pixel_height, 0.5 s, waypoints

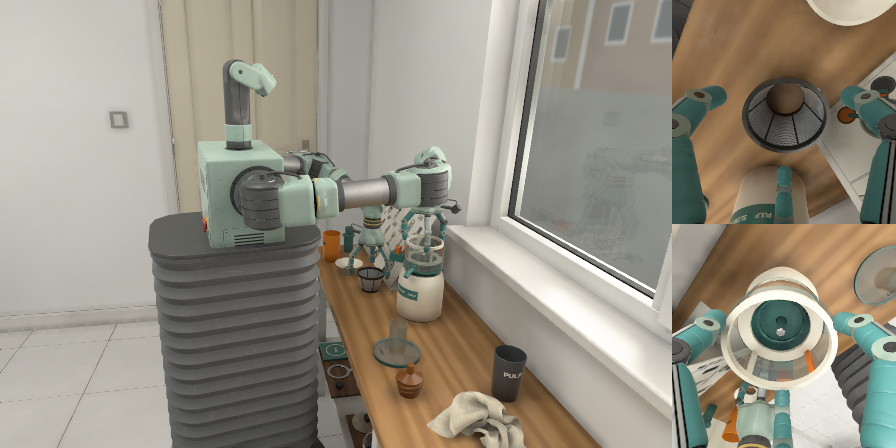R 274 491 1296, 0 100 0, -90 0 -43, 108, tips 0 -67 147, 52 28 147, -53 28 147. L 130 654 1456, 0 100 0, 18 0 98, 118, tips 0 67 147, 58 -34 146, -58 -34 146. Base. Camera 740, 1 32 95, 100 -2 0

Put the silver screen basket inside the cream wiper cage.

R423239249500500500517t500495500i509506500m492506500 L369270069500500500471t500488499i486508500m510505500 B500500500
